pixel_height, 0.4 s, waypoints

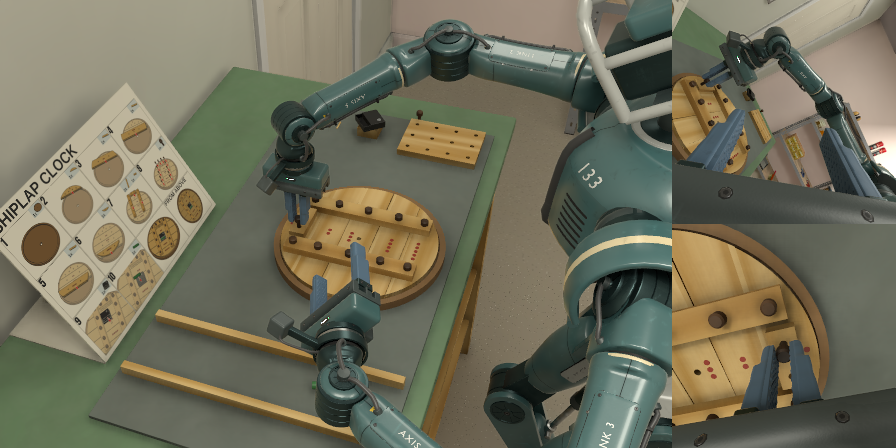R -82 979 1081, 0 100 0, -94 0 34, 13. L -6 786 757, -1 0 100, 64 -77 1, 73. Base. Camera 1054, -1 68 73, 100 1 0

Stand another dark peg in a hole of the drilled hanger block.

R298219065500500500513 L337268268 B500500500
